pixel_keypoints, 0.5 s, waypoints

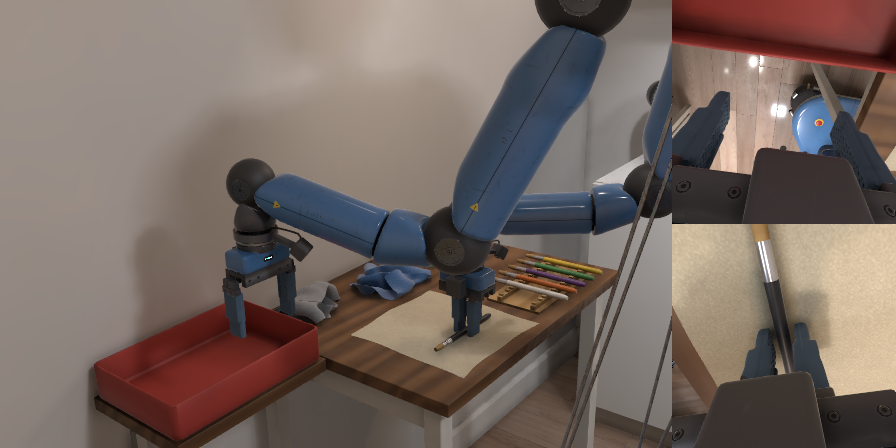R 249 196 1495, 5 94 33, -73 -19 65, 20. L -116 149 1255, 5 94 33, 70 -27 66, 94. Base. Camera 702, -5 -94 -33

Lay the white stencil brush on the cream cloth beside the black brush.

R630546496640638495620628498 B500500500
